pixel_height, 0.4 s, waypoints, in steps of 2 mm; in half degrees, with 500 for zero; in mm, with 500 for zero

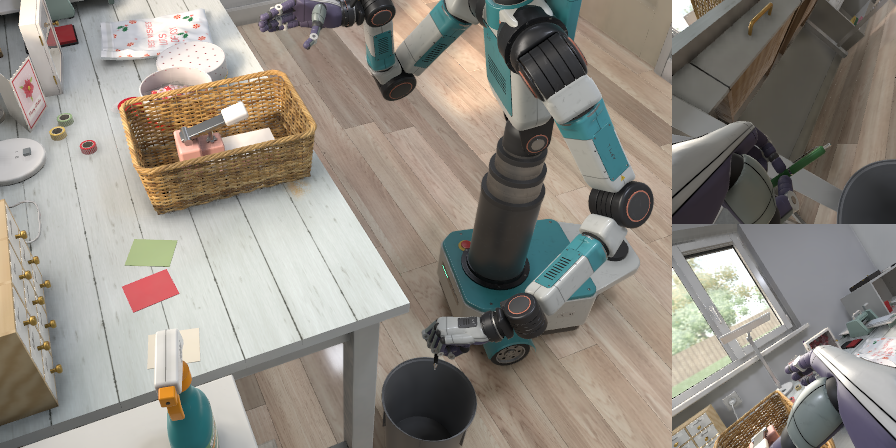R -112 683 1270, -55 21 -81, -83 -22 51, 93, tips 15 -10 122, 21 103 119, 4 105 123, -13 105 119, -28 101 98. L 203 1221 836, -41 89 -18, 90 36 -24, 0, tips 18 -38 104, 19 -56 103, 7 -32 73, -8 -29 66, -17 -31 59. Camera 1670, -1 70 71, 100 1 0

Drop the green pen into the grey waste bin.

R285030494500500500500 L433373185500491497501t500497498i501504498m500500500r500500498l501500501
